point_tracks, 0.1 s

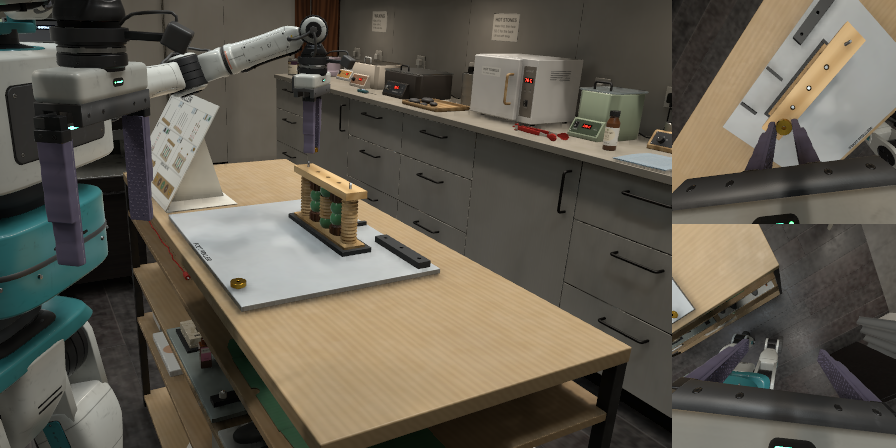R -237 5 643, -3 95 32, -18 31 -93, 128. L -56 -180 1424, -3 95 32, -27 30 -92, 29. Base. Camera 493, 3 -95 -32
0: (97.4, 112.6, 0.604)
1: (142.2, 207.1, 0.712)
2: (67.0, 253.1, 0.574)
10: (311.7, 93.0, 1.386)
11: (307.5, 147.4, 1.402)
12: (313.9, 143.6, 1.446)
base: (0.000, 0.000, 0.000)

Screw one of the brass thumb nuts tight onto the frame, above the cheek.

0: (97.1, 112.5, 0.604)
1: (141.9, 207.0, 0.712)
2: (66.7, 252.9, 0.574)
10: (308.4, 95.6, 1.404)
11: (306.7, 148.2, 1.433)
12: (308.6, 146.5, 1.452)
